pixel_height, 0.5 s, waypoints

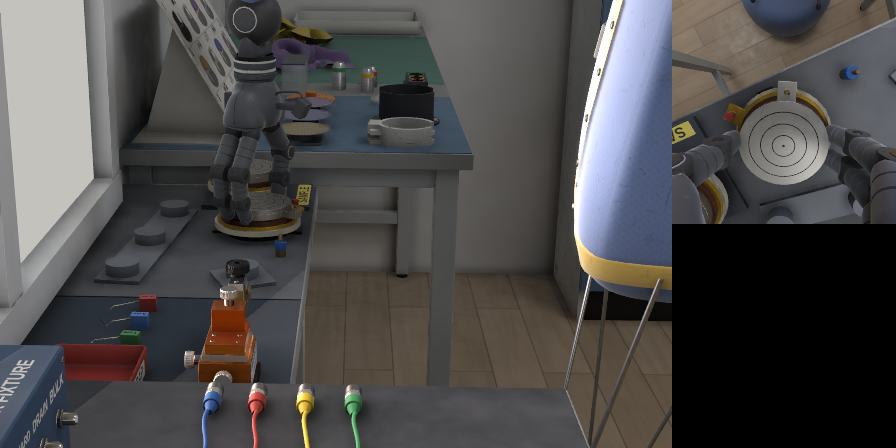R -110 461 1569, 0 100 1, -48 1 -88, 92, tips 0 -59 177, 15 55 178, -15 55 178. Camera 512, 0 30 95, 100 -1 0

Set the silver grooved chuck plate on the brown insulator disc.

R256198050500500500511t500494500i500506500m500506500
